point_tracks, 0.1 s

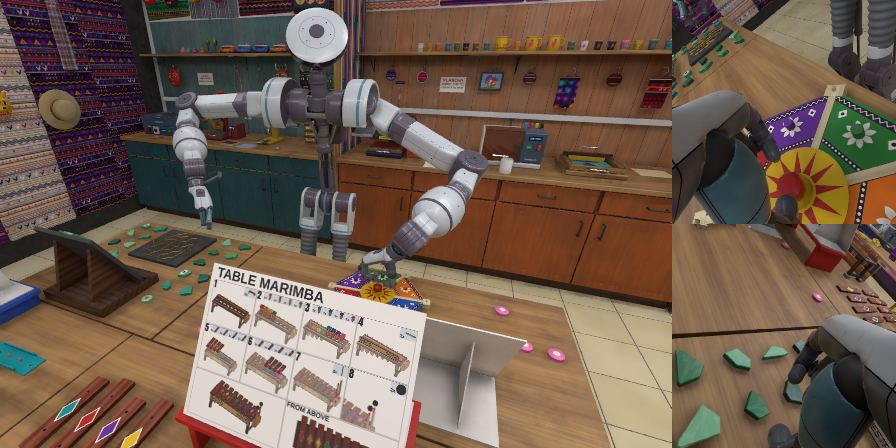R -541 8 1429, -1 91 42, 37 39 -84, 31, tips 24 22 136, 24 94 137, 9 54 93. L 141 208 1161, 3 90 43, 83 22 -51, 25, tips 25 -27 133, 25 -90 135, 8 -54 93. Base. Camera 1536, 1 -90 -43
0: (203.5, 198.5, 1.379)
1: (207.5, 222.6, 1.451)
2: (208.1, 227.4, 1.407)
3: (0.024, 0.022, 0.136)
4: (0.024, 0.094, 0.137)
5: (0.009, 0.054, 0.093)
10: (376.8, 253.3, 1.110)
11: (381.8, 285.4, 1.149)
12: (370.1, 281.4, 1.172)
13: (0.025, -0.027, 0.133)
14: (0.025, -0.090, 0.135)
15: (0.008, -0.054, 0.093)
base: (0.000, 0.000, 0.000)

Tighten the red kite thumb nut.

0: (203.5, 198.9, 1.380)
1: (207.5, 222.9, 1.452)
2: (208.1, 227.7, 1.409)
4: (0.024, 0.093, 0.137)
5: (0.009, 0.055, 0.093)
10: (378.0, 253.3, 1.109)
11: (382.7, 283.8, 1.158)
12: (369.8, 282.9, 1.163)
13: (0.025, -0.026, 0.133)
14: (0.025, -0.089, 0.135)
15: (0.008, -0.054, 0.092)
